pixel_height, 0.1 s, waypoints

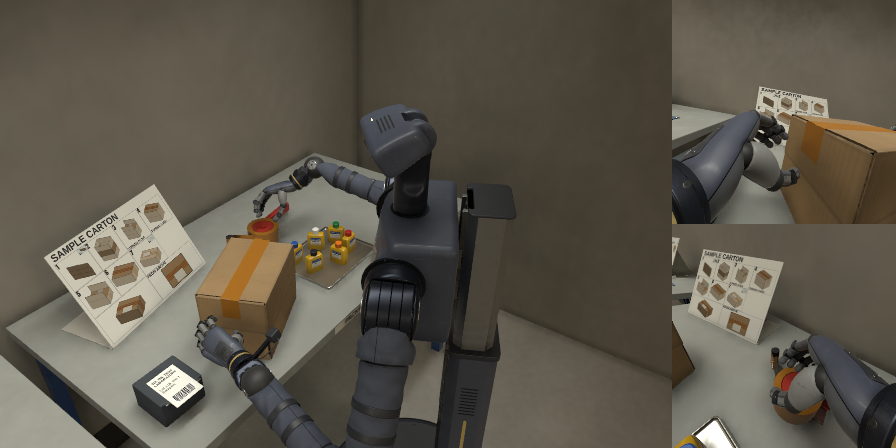R -245 968 1571, -29 83 -48, -95 -20 22, 41, tips 16 22 123, 21 77 125, 4 79 125, -13 79 122, -27 81 109. L -293 944 1018, -14 43 89, 84 52 -12, 47, tips 15 -16 124, 21 -77 125, 4 -78 125, -12 -79 121, -28 -81 109. Base. Camera 1088, -1 54 84, 100 2 0

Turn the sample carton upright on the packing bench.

R268217127493498507502t500502501i500498500m500498500r500500500 L223327143500500500501t500500501i500500500m500501501r500501500l500500500 B500500500
